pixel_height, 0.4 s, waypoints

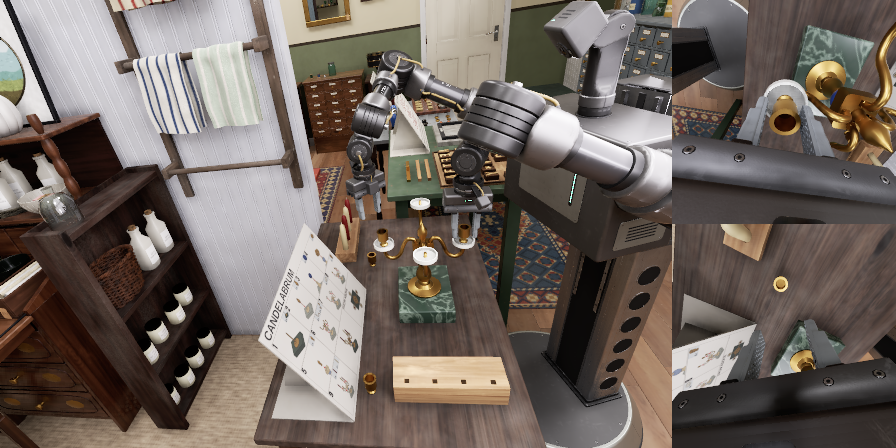R 20 557 975, 2 100 0, 85 -2 52, 49. L 253 551 792, -3 100 0, -99 -3 15, 38. Base. Camera 780, -8 51 85, 99 15 0

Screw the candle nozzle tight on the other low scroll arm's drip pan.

R369211224 L463232230503404500500
